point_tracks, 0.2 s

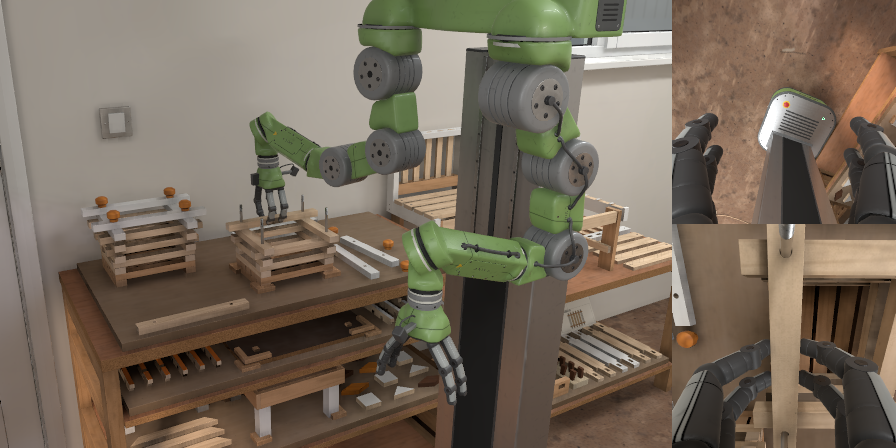R -182 -19 1906, 2 94 35, 53 28 -80, 22, tips 19 -17 146, 18 21 146, -18 20 146, -18 -18 146. L 152 278 1218, -1 95 33, -78 -21 59, 126, tips 18 74 147, 18 -74 147, -18 -74 147, -18 74 147. Base. Camera 770, 1 -95 -33
0: (268.1, 175.2, 1.865)
1: (267.1, 214.1, 1.923)
2: (273.8, 218.2, 1.889)
3: (0.019, -0.017, 0.146)
4: (0.018, 0.021, 0.146)
5: (-0.018, 0.020, 0.146)
6: (-0.018, -0.018, 0.146)
10: (422.7, 317.5, 1.179)
11: (386.0, 363.9, 1.261)
12: (455.3, 391.8, 1.175)
13: (0.018, 0.074, 0.147)
14: (0.018, -0.074, 0.147)
15: (-0.018, -0.074, 0.147)
16: (-0.018, 0.074, 0.147)
base: (0.000, 0.000, 0.000)

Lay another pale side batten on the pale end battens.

0: (268.1, 175.4, 1.864)
1: (267.0, 214.2, 1.923)
2: (274.0, 218.5, 1.888)
3: (0.019, -0.019, 0.146)
4: (0.018, 0.022, 0.146)
5: (-0.018, 0.021, 0.146)
6: (-0.018, -0.020, 0.146)
10: (422.6, 317.5, 1.179)
11: (386.0, 364.0, 1.261)
12: (455.2, 391.8, 1.175)
